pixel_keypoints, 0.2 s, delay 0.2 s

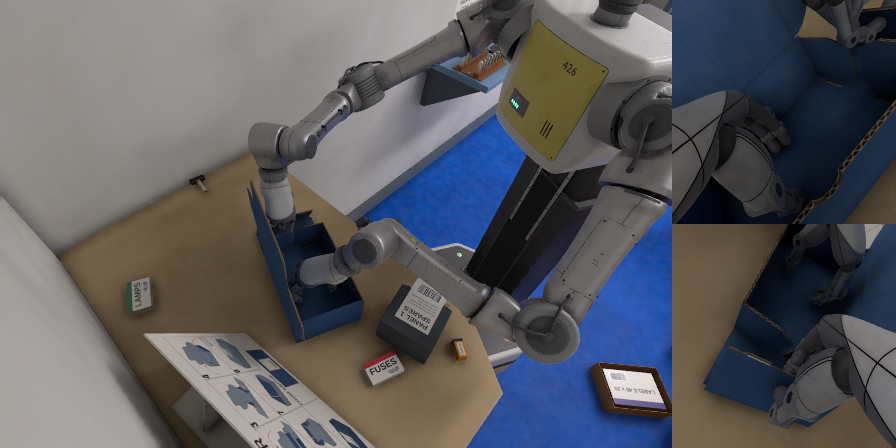R -131 -8 991, -12 36 92, 21 92 -34, 0, tips 18 40 121, 20 57 119, 7 49 67, -11 46 60. L -51 151 906, -6 60 80, 100 0 8, 54, tips 13 -16 134, 25 -86 135, 6 -86 136, -12 -86 131. Base. Camera 814, 4 -64 -77

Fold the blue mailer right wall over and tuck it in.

R447458476447480480449494478t501512496i501492497m500500500r500500500 L480559512492597510464598510t500500500i500500500m500500501r500500500 B500500500
